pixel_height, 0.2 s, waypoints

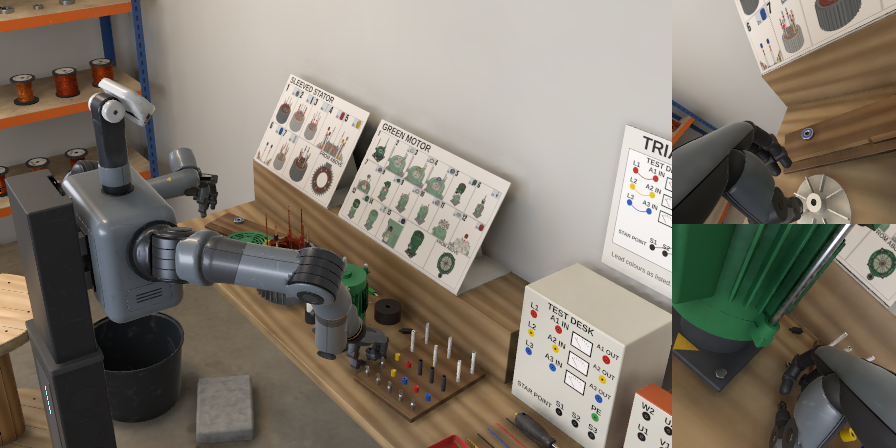R 79 1291 1648, 0 100 0, 77 0 63, 8, tips 17 29 108, 25 63 109, 6 44 71, -13 41 62. L -383 1173 2235, 0 100 -1, -22 -1 -98, 36, tips 17 -20 123, 26 -73 125, 6 -73 125, -13 -40 67. Base. Camera 1292, 0 48 88, 100 0 0

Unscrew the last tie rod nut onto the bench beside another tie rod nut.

R366362002t500500500i500501500m500499502r500499504 L206208119500500500499t500500500i500501500m500500500r500500500 B500500500
